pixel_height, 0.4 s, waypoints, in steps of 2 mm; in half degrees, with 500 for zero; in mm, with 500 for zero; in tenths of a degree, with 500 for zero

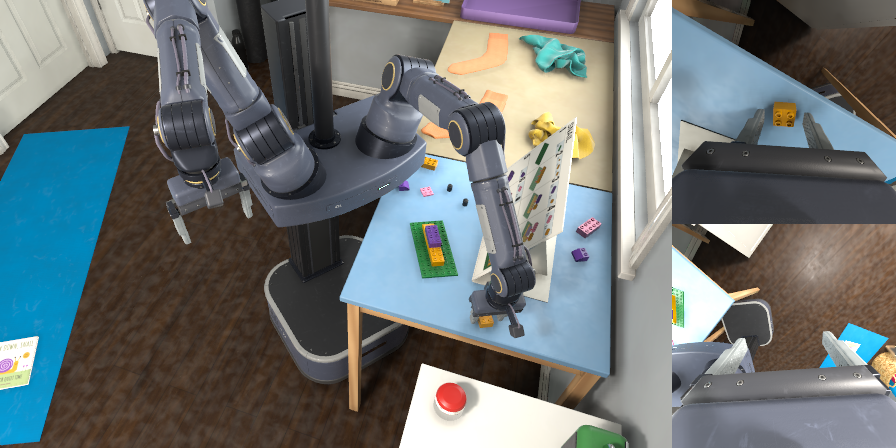R -237 704 620, 0 100 0, -86 0 -50, 110. L 336 1098 647, -1 98 17, -100 0 -9, 56. Base. Camera 1886, -2 75 66, 100 3 0

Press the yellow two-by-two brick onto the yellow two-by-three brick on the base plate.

R216222591500500500500 L485317391500499501460 B501500499
